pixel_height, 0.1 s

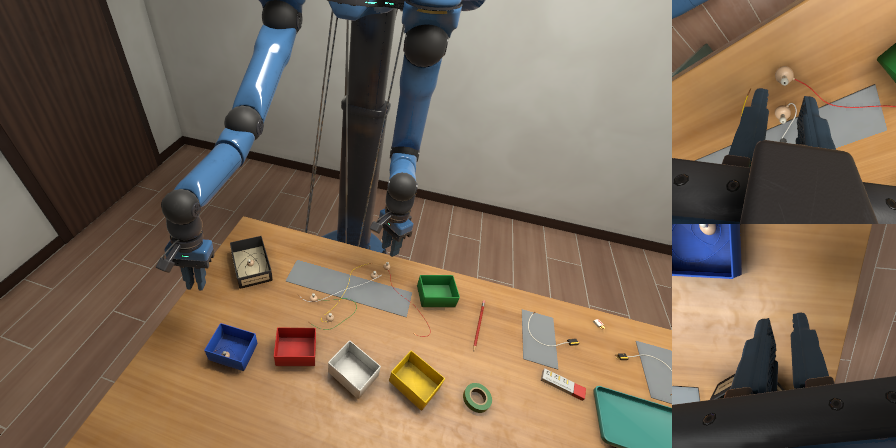R -322 754 566, -4 99 -15, -100 -3 6, 18. L 190 822 759, -1 100 -5, 54 -4 -84, 28. Camera 909, 2 69 72, 100 -3 0

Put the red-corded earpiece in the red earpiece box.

R195282154 L389248081500500500500
